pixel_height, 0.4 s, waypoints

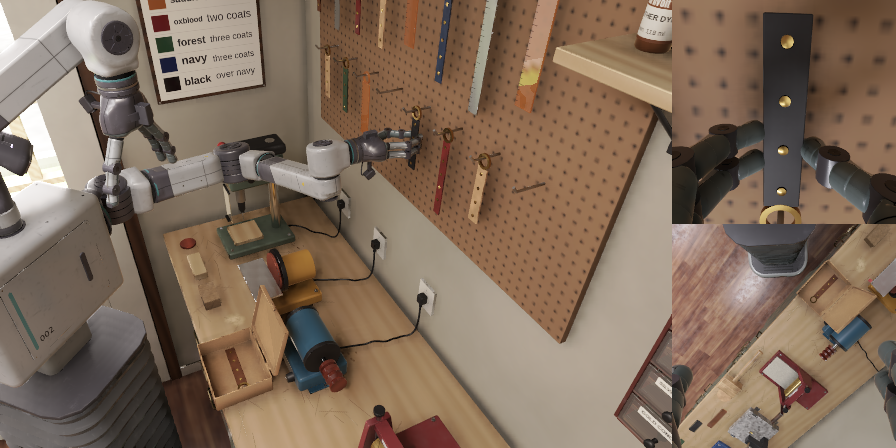R -326 457 743, 0 100 0, 33 0 94, 126, tips 0 -75 146, 12 74 147, -12 74 147. L 189 584 1128, 91 0 42, -42 0 91, 24, tips 0 20 146, 12 -21 146, -12 -20 147. Camera 1232, 0 60 80, 100 -1 0

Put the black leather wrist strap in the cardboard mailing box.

R140174775500500500500 L406135657500500500485t500492498i500506498m500506498
